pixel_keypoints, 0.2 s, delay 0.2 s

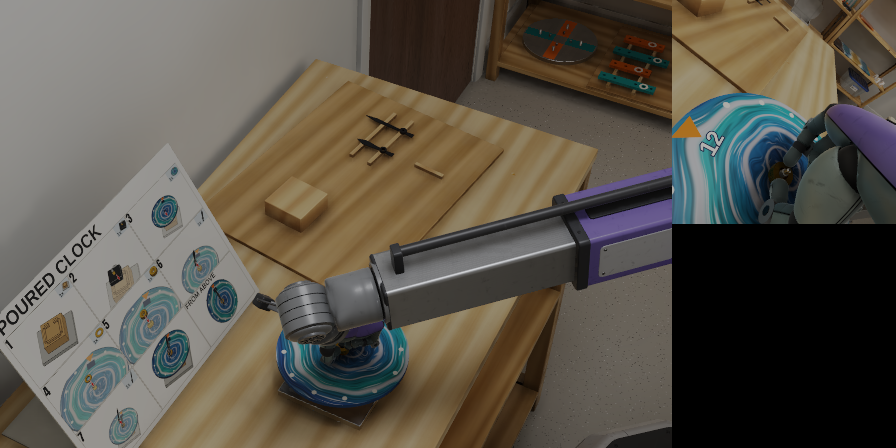R 12 189 1655, -1 71 71, 60 -56 57, 1, tips 19 32 105, 18 62 104, 6 33 74, -8 29 67, -17 31 60. Base. Camera 1369, 1 -71 -70

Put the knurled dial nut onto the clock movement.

R508606500504695499510677502t500498500i500502500m500500501r500500501l501500500 B500500500
